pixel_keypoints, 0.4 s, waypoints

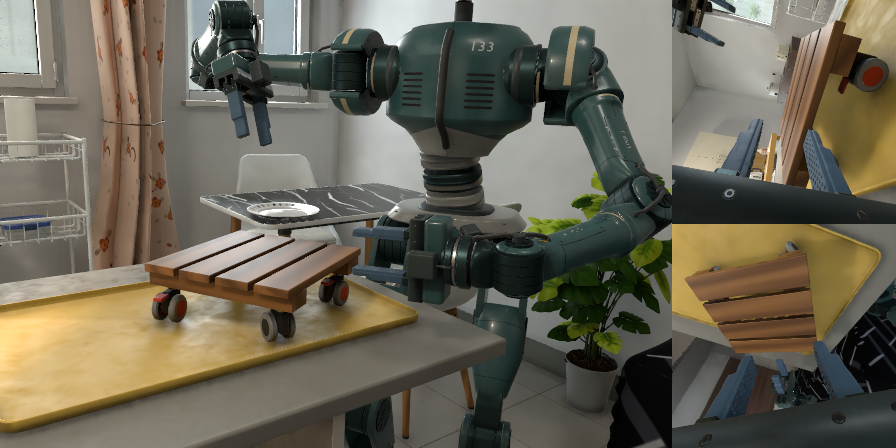R -136 -149 959, 21 96 -16, 41 6 91, 60. L 37 38 808, -91 -8 40, 0 98 20, 44. Base. Camera 332, 3 -97 -22

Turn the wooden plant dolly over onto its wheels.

R405265500 L620510484532531484534464485 B500500500
